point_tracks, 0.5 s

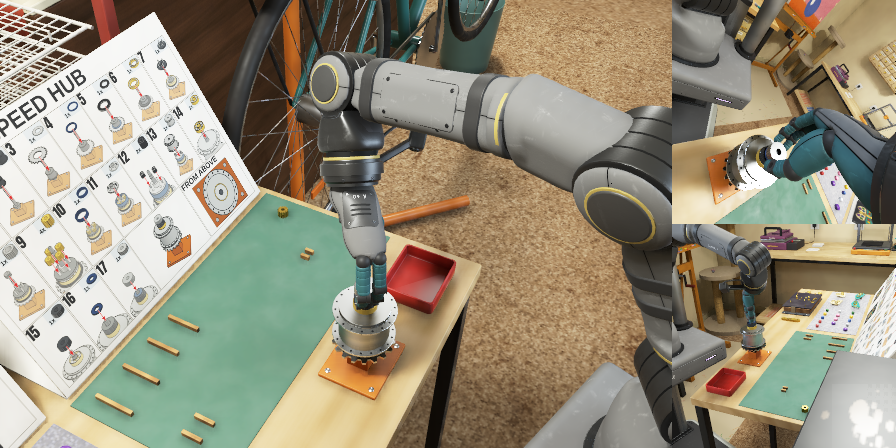R 33 66 792, -1 73 68, 8 68 -73, 24, tips 14 21 105, 21 57 106, 5 58 106. Camera 722, 1 -74 -68
0: (369.3, 200.8, 0.711)
1: (362.8, 268.7, 0.808)
2: (367.4, 298.7, 0.776)
3: (0.014, 0.021, 0.105)
4: (0.021, 0.057, 0.106)
5: (0.005, 0.058, 0.106)

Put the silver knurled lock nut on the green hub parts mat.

0: (369.5, 200.6, 0.710)
1: (385.6, 275.8, 0.800)
2: (345.6, 291.7, 0.783)
3: (0.013, 0.017, 0.105)
4: (0.020, 0.061, 0.106)
5: (0.006, 0.060, 0.106)
